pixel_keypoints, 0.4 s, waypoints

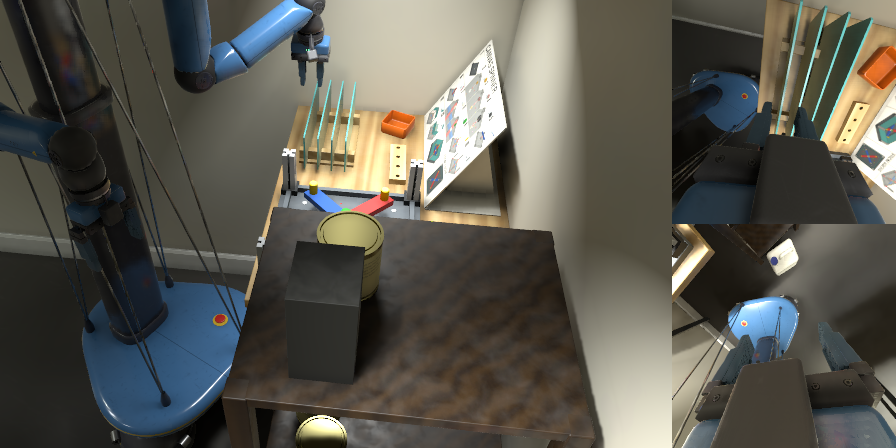R -423 45 1184, 10 78 62, -55 57 -62, 94. L -64 -382 1638, -1 65 76, 99 9 -7, 34. Base. Camera 1043, 2 -73 -69

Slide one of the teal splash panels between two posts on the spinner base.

R259459500 L474243521482304516468303515 B500500500
